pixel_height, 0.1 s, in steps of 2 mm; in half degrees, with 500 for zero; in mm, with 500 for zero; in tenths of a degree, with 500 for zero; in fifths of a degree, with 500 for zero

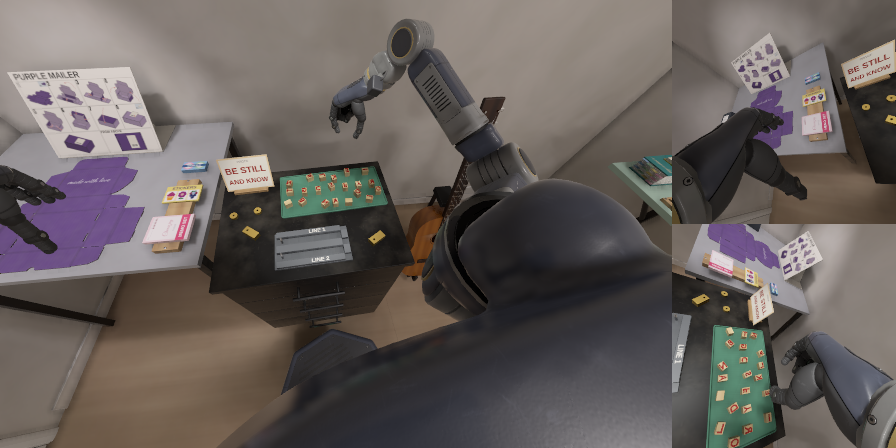R 29 374 541, 0 100 -1, -91 0 42, 24, tips 15 20 124, 15 73 125, 6 44 75, -10 40 66, -22 39 60. L -470 305 207, 0 100 0, 51 0 -86, 96, tips 15 12 123, 21 -106 124, 4 -106 125, -13 -107 122, -28 -104 102. Base. Head -31 57. Camera 1447, 0 84 54, 100 0 0

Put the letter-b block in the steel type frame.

R351133522501480500496t500501500i500496500m500499500r500500500l500500500 L049218571500500500500 B500500500
